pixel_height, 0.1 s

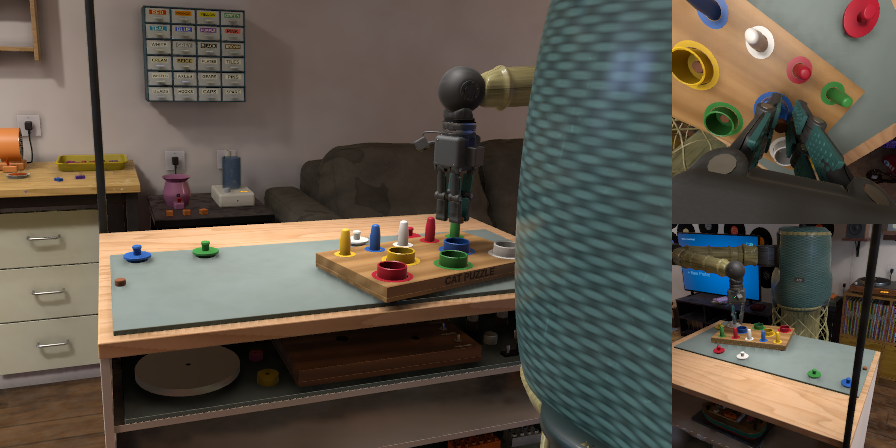R 233 270 1224, 0 100 1, 67 0 74, 17. Camera 380, 1 24 97, 100 -2 0

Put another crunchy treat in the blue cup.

R451220095499500500498
